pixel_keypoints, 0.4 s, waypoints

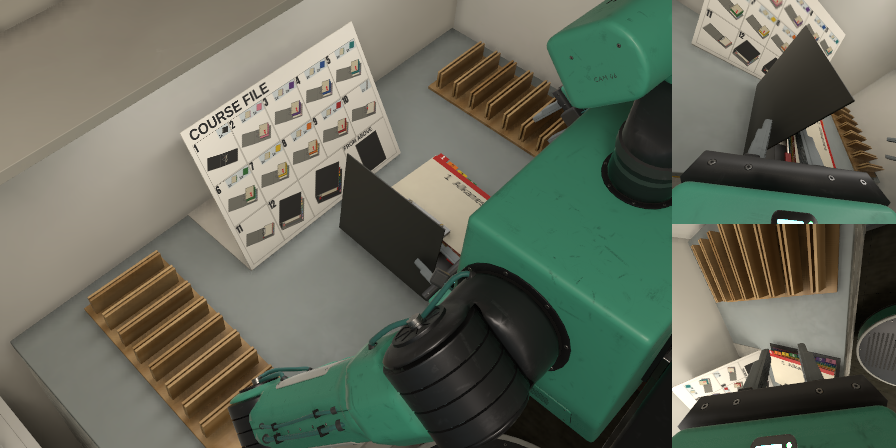R 405 -186 1504, -46 26 85, 59 81 7, 40. L 166 57 1363, -38 -46 81, 73 -68 -4, 36. Base. Camera 2086, 0 -61 -79

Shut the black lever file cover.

R755318500700335501718373500 L650567508633497509598526503 B501500500
